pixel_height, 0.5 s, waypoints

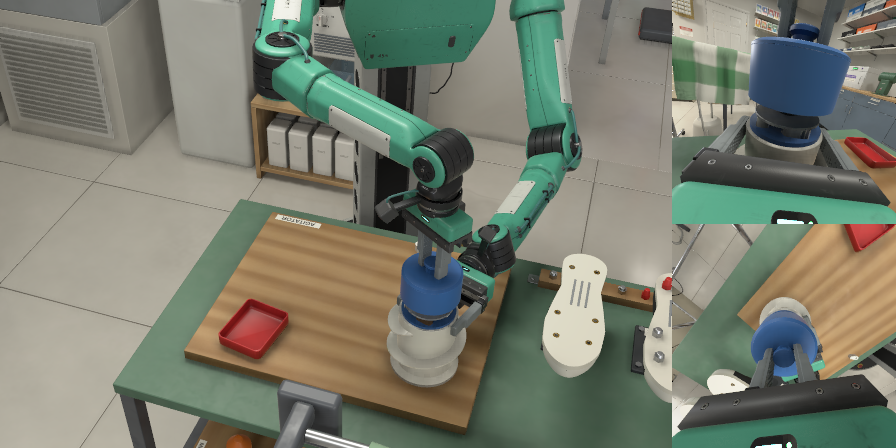R 150 929 1004, 1 100 0, -59 1 80, 28. L 152 1042 1006, -63 0 -77, -77 0 63, 99. Base. Camera 1184, 0 64 77, 100 1 0

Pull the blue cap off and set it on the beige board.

R433253279500500500472 L428314137501500500481 B500500500
